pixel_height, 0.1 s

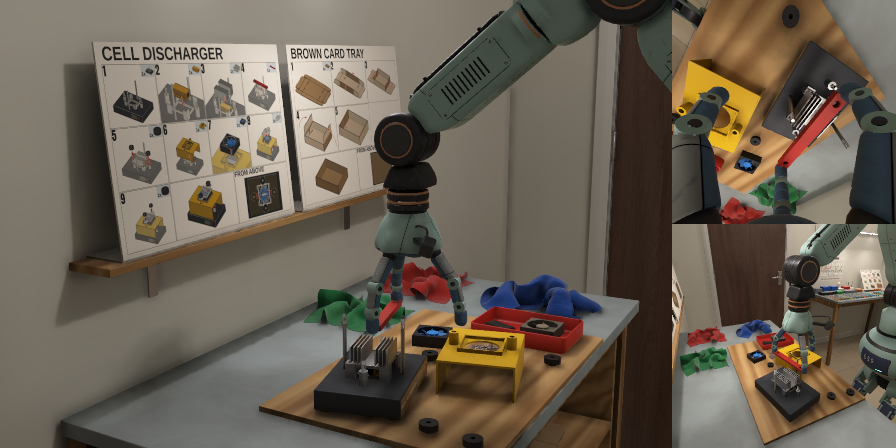R 101 358 1141, 1 100 0, -95 1 31, 136, tips 0 -75 148, 69 34 147, -68 34 147. Base. Camera 495, 0 20 98, 100 1 0

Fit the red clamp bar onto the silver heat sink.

R397327112500500501485i486497503m515497503
